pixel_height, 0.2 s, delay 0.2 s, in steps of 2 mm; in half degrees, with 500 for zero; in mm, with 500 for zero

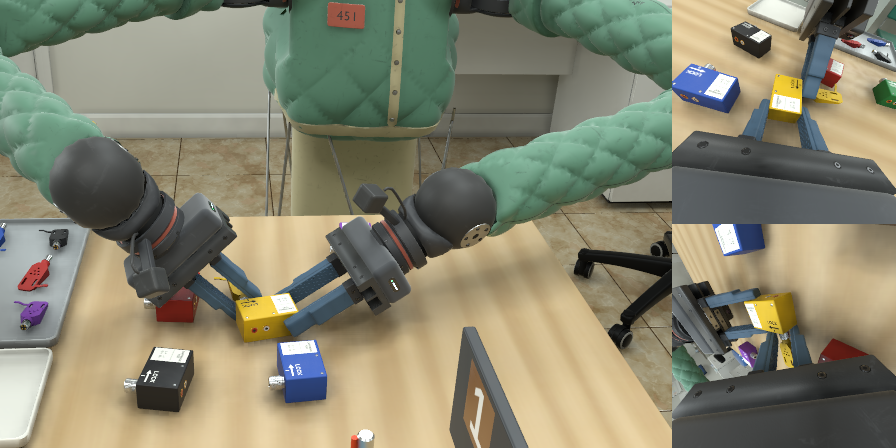R -81 514 790, 63 75 21, -71 67 -23, 18. L -26 518 777, -83 49 -27, -31 0 95, 40. Camera 1337, 2 47 88, 100 -4 0

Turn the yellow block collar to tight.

R241298412496500512482 L291310410500500499460
